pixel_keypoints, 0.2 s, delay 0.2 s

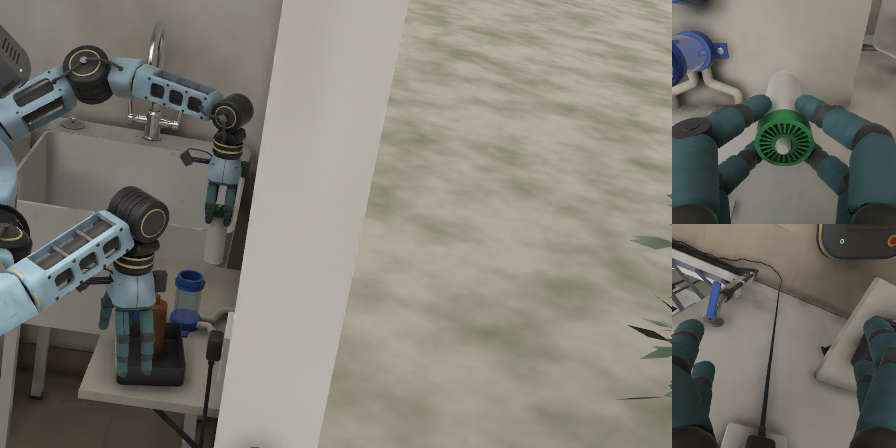R -325 184 1604, -17 90 40, -39 -44 81, 112, tips 19 -66 131, 19 66 131, -19 66 131, -19 -66 131. L -239 -18 2125, -16 90 40, 0 -41 91, 16, tips 19 15 130, 19 -17 131, -19 -17 130, -19 16 130. Base. Camera 1913, 17 -90 -40

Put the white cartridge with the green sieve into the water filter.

R297574500t500500500i500500500m500500500r500500500 L380388450373471448372476454t499489496i500519492m500517493r500482492 B500500500
